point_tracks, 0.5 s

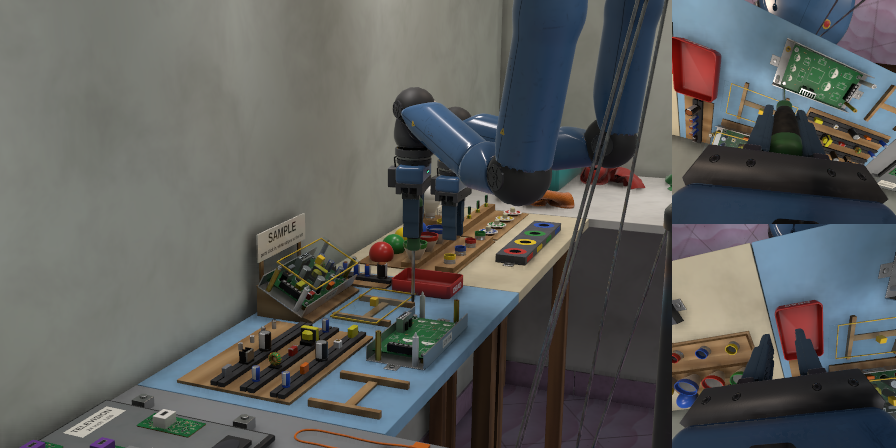R 243 16 2090, 1 97 24, -42 23 -88, 32. L 143 8 1858, 1 97 24, -26 23 -94, 30. Base. Camera 650, -1 -97 -24
0: (453.0, 174.2, 2.060)
1: (455.8, 227.9, 2.113)
2: (447.8, 233.7, 2.067)
10: (413.0, 163.5, 1.829)
11: (409.6, 230.6, 1.835)
12: (414.7, 224.1, 1.882)
base: (0.000, 0.000, 0.000)

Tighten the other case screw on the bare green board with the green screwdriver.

0: (453.2, 174.1, 2.060)
1: (455.9, 227.8, 2.113)
2: (447.9, 233.7, 2.067)
10: (414.3, 178.8, 1.834)
11: (412.5, 243.6, 1.854)
12: (414.5, 240.9, 1.873)
